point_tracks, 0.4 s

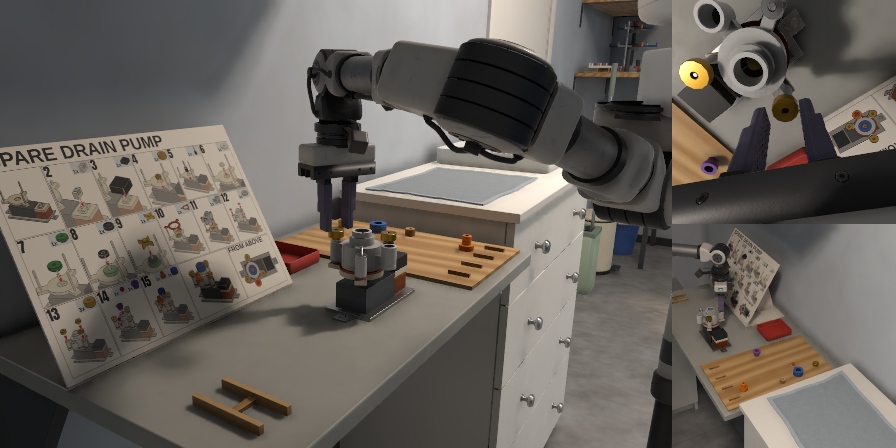R 1 -4 918, -1 97 25, -84 12 -53, 28. Base. Camera 363, 1 -97 -26
0: (336.6, 142.9, 0.889)
1: (348.5, 218.7, 0.931)
2: (322.3, 222.5, 0.906)
base: (0.000, 0.000, 0.000)

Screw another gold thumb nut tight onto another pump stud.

0: (335.5, 142.5, 0.888)
1: (335.3, 216.4, 0.941)
2: (335.0, 224.1, 0.895)
